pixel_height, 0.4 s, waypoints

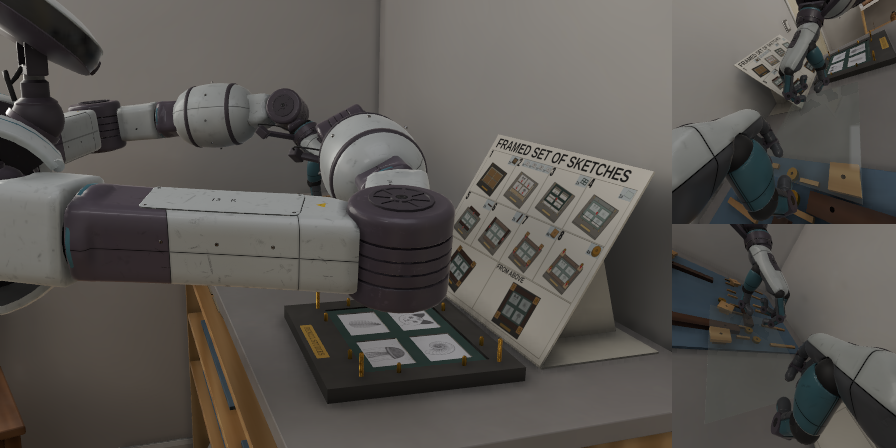R 61 349 1337, 7 99 13, 40 -15 91, 16, tips 24 32 133, 26 84 135, 8 55 93. L 5 346 1531, 13 99 -6, -82 14 56, 19, tips 23 -30 135, 26 -84 135, 8 -54 93. Base. Camera 427, 0 24 97, 100 0 0

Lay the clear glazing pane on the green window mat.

R364244079499501502485t507509497i500500500m500500500 L335219081499500500485t507489497i500501501m500500500 B500500500
